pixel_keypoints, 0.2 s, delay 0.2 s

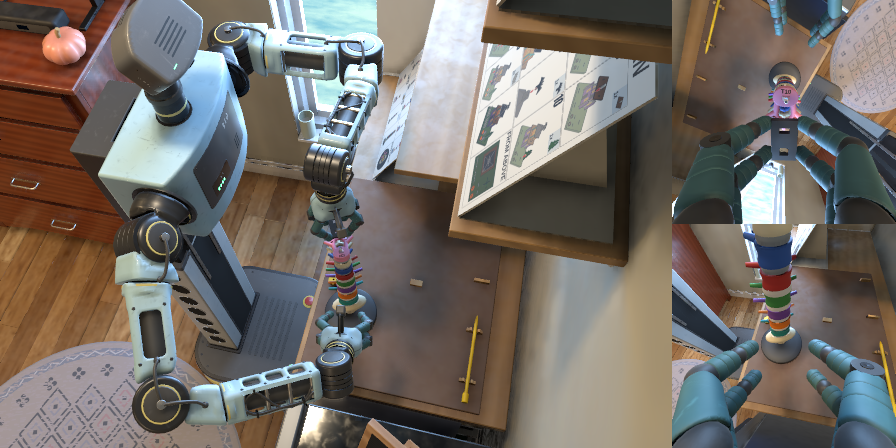R 21 216 1321, 11 -26 96, 99 2 -10, 51, tips 18 -34 131, 19 33 131, -19 34 131, -19 -33 131. L 1 5 1251, 8 48 87, -97 23 -4, 22, tips 19 20 130, 19 -19 131, -19 -19 131, -19 19 131. Base. Camera 2257, -8 -50 -87

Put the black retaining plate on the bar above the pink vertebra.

R503684500492645500527648499t500500500i500501500m500500500r500500500 L495461503494509502507505501t500489497i500519493m500519493r500481493 B500500500
